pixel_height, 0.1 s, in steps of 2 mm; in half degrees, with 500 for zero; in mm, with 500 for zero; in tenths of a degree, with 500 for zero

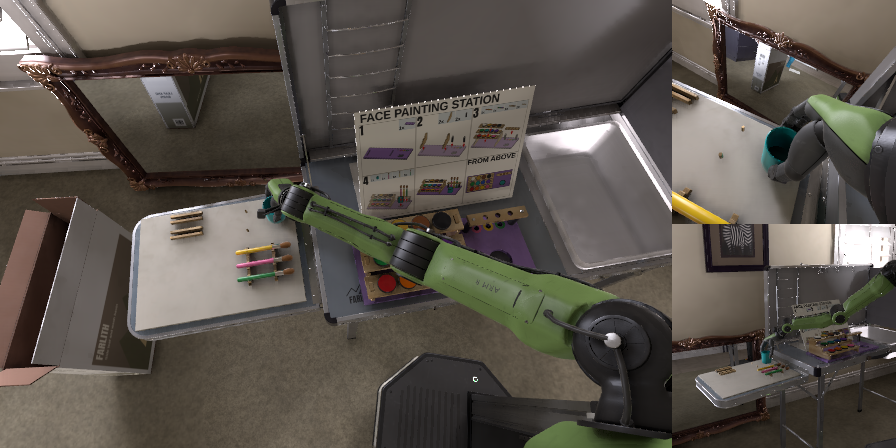R -193 895 452, -30 95 -7, -24 0 97, 53, tips 15 12 124, 24 80 125, 6 81 126, -10 40 66. Base. Camera 1691, -2 91 41, 100 2 0

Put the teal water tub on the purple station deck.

R273206398500500500484t500510499i500495500m500495499r500500499
